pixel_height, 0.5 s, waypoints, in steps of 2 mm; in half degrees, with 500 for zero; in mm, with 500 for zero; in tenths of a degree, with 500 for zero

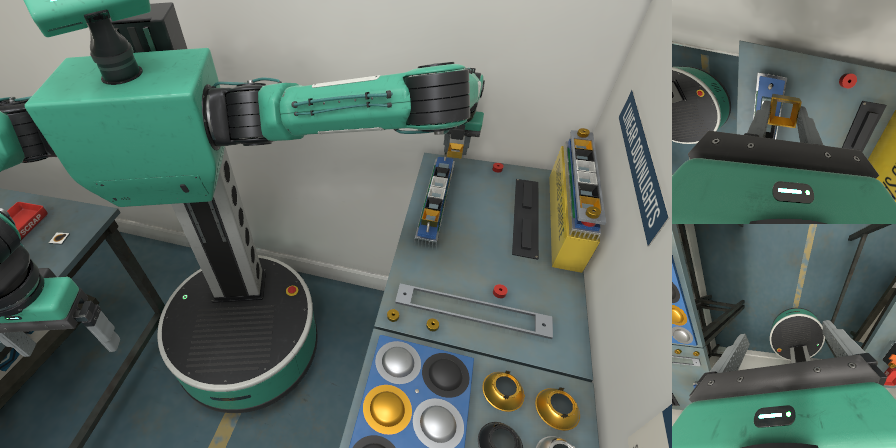R -401 519 290, 0 100 0, -100 0 -3, 110. L 291 737 979, 6 98 16, 95 -1 -31, 39. Base. Camera 1633, -4 72 69, 100 6 0

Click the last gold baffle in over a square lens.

R068342557500500500500 L444156436500501500490
